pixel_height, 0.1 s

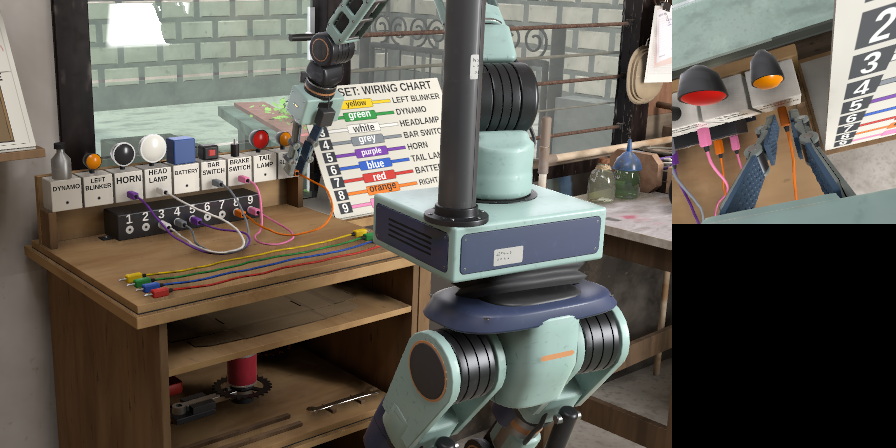R -78 410 2000, -26 90 35, 80 0 60, 19. Camera 530, 0 26 97, 100 -1 0

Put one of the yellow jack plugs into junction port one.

R300157137500498500500
